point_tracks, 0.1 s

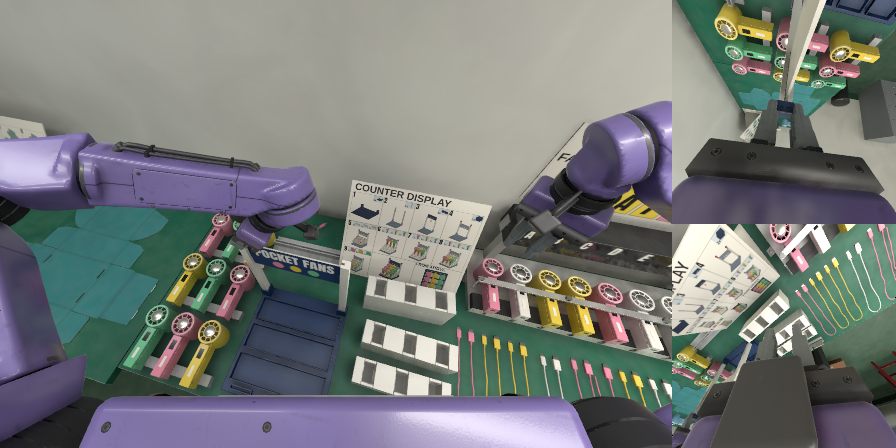R 330 35 454, 0 58 81, 71 57 -41, 24. L -193 27 525, -60 33 73, -26 78 -56, 22. Base. Head 0 54. Camera 761, 0 -58 -81
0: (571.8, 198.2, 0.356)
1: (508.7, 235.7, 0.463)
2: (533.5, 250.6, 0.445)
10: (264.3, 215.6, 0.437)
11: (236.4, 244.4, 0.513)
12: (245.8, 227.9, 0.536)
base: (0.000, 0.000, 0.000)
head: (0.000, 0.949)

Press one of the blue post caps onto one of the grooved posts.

0: (571.7, 197.7, 0.356)
1: (508.7, 235.3, 0.462)
2: (533.5, 250.2, 0.444)
10: (262.2, 212.9, 0.431)
11: (237.2, 238.4, 0.513)
12: (241.9, 230.4, 0.525)
